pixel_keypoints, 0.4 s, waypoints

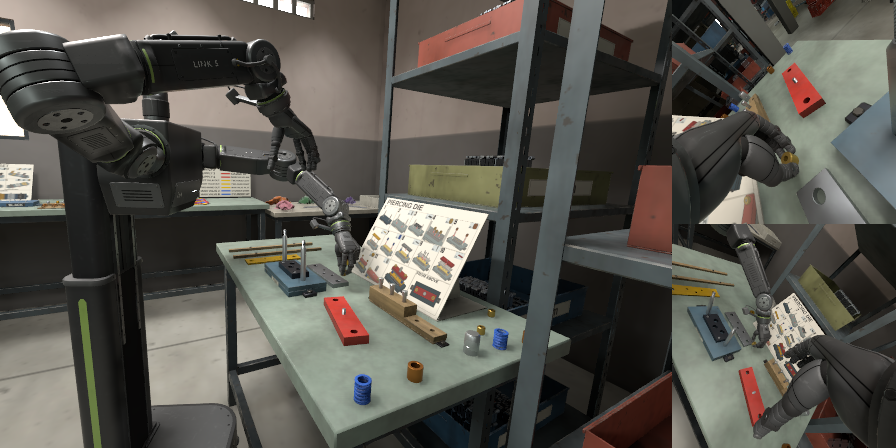R -98 -122 679, -3 98 18, 63 -12 77, 81, tips 13 -10 103, 18 89 104, 3 90 105, -11 90 102, -24 88 86. L 22 141 977, -3 98 18, -42 -17 89, 11, tips 13 -26 104, 20 -48 105, 5 -50 105, -8 -34 50, -18 -34 45. Base. Camera 372, 4 -98 -18

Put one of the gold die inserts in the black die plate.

R454324501435412500469413500t500500500i500500500m500500500r500500500l500500500 L483493545481547540482550549t501491498i499504499m500504499r500500500l500499499 B500500500
